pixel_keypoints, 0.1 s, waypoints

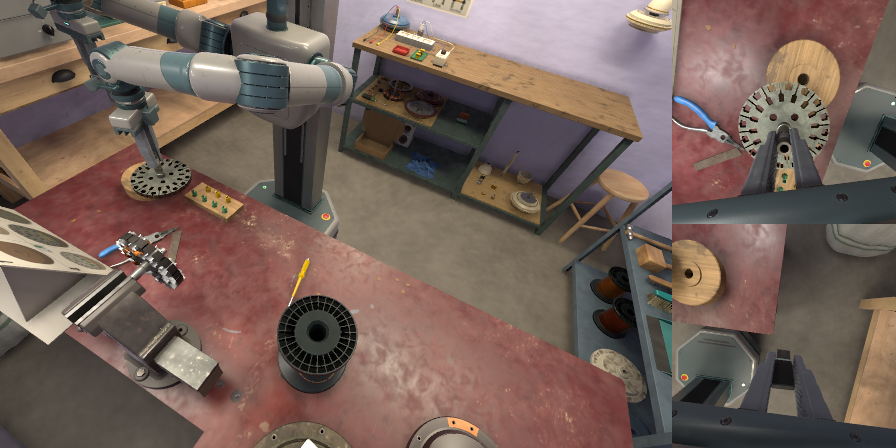R -730 -455 960, -13 64 75, -88 -43 21, 25. L -504 -178 859, -12 65 75, 7 -75 66, 18. Base. Camera 747, 13 -65 -75

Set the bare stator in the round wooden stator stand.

R246216500269282501261276499 L290329517310385508305390523 B500500500
